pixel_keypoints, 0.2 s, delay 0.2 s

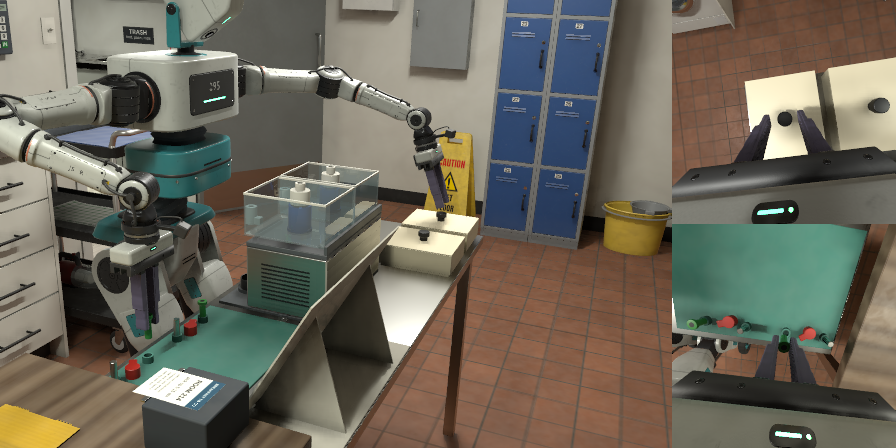R -364 185 1292, -3 95 32, -38 28 -88, 19. L 320 -67 2017, 29 94 17, -39 28 -88, 50. Base. Camera 687, 3 -95 -32

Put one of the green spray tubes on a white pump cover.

R323467519329551512324557525 L594409500601470500607461500 B500500500
